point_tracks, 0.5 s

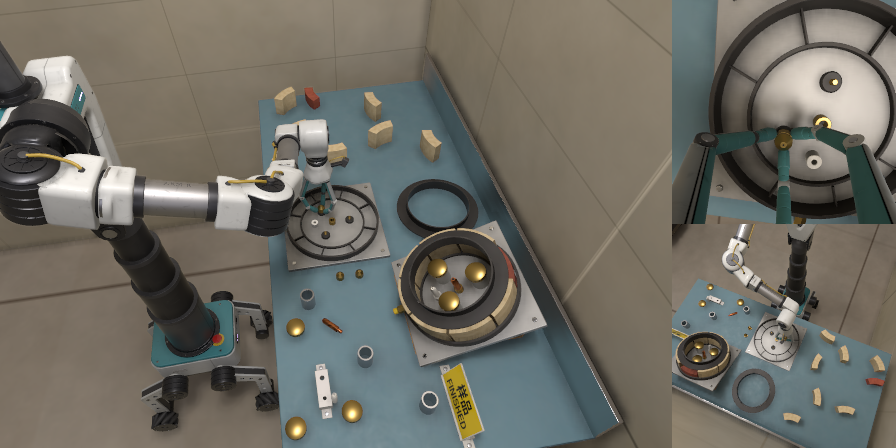R -46 -50 1385, 3 62 78, -21 77 -60, 21, tips 0 -17 199, 14 8 200, -15 8 200. Base. Camera 1086, -4 -62 -78
0: (317.9, 180.1, 1.291)
1: (321.8, 202.0, 1.397)
2: (318.9, 211.8, 1.373)
3: (0.000, -0.017, 0.199)
4: (0.014, 0.008, 0.200)
5: (-0.015, 0.008, 0.200)
base: (0.000, 0.000, 0.000)

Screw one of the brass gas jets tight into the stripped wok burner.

0: (317.5, 179.9, 1.291)
1: (321.8, 204.1, 1.391)
2: (318.4, 209.2, 1.379)
3: (0.000, -0.003, 0.194)
4: (-0.006, -0.004, 0.191)
5: (0.006, -0.004, 0.191)
